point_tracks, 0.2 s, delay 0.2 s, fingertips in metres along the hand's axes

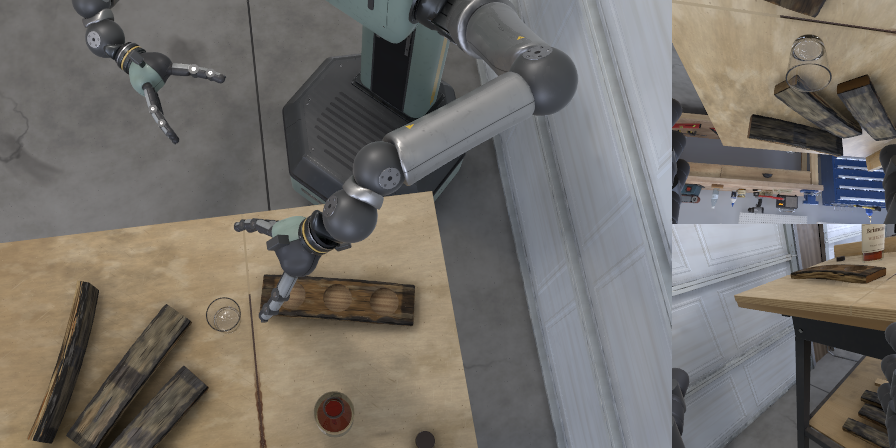R -281 -234 1500, 79 60 -14, -61 78 -14, 126, tips 0 -75 145, 23 74 147, 0 74 147, -23 74 147. L -123 73 1228, -61 36 70, 18 93 -32, 126, tips 0 76 145, 23 -74 147, 0 -74 147, -23 -74 147. Camera 1376, -1 -33 -95
0: (146.6, 69.6, 1.517)
1: (216.0, 76.5, 1.510)
2: (168.6, 132.3, 1.489)
3 thumb: (0.000, -0.075, 0.145)
4 index: (0.023, 0.074, 0.147)
5 middle: (0.000, 0.074, 0.147)
6 ring: (-0.023, 0.074, 0.147)
10: (302.1, 242.5, 1.144)
11: (265.6, 311.7, 1.205)
12: (252.2, 225.9, 1.252)
13 thumb: (0.000, 0.076, 0.145)
14 index: (0.023, -0.074, 0.147)
15 middle: (0.000, -0.074, 0.147)
16 ring: (-0.023, -0.074, 0.147)

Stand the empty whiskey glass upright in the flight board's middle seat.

0: (146.6, 69.7, 1.517)
1: (216.1, 76.6, 1.511)
2: (168.6, 132.4, 1.489)
10: (295.3, 246.4, 1.158)
11: (238.0, 309.7, 1.194)
12: (265.9, 240.3, 1.287)
